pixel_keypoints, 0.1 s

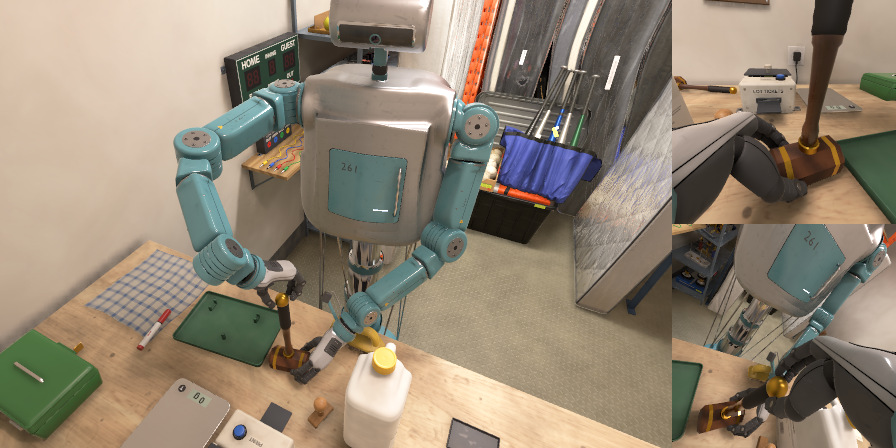R -120 163 810, 1 77 64, 81 -38 44, 32, tips 15 23 124, 24 70 125, 6 70 126. L -95 362 966, -66 46 59, 24 -62 75, 49, tips 16 -13 124, 21 -77 125, 5 -77 125. Base. Camera 1829, 1 -77 -64

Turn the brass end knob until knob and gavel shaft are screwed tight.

R440552501440620495451599505t500500500m500500500 L492686501466691496460718508t502464491i500524494m500513496 B500500500
